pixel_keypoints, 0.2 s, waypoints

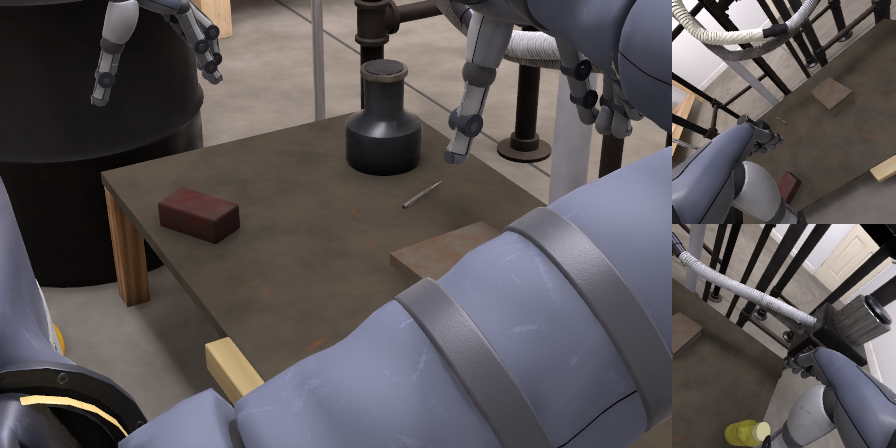R 135 -66 782, 2 87 50, 88 -25 40, 96, tips 15 -12 123, 21 106 124, 4 106 125, -13 107 122, -28 104 102. L -178 -141 1114, 2 87 50, -88 25 -40, 96, tips 15 12 123, 21 -106 124, 4 -106 125, -13 -107 122, -28 -104 102. Camera 683, -2 -87 -50

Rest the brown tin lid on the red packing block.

hold
